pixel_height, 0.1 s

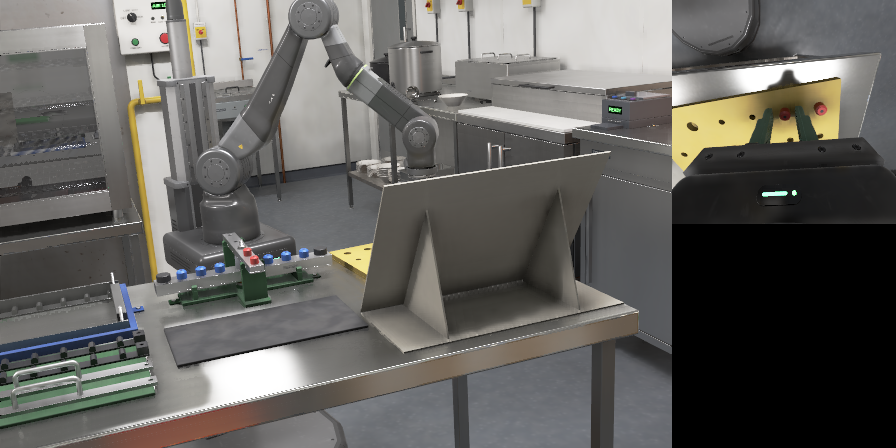R 168 495 1727, 0 100 0, 94 0 33, 31. Base. Camera 524, -2 26 97, 100 8 0

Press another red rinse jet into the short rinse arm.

R424230029500500500469 B500500500
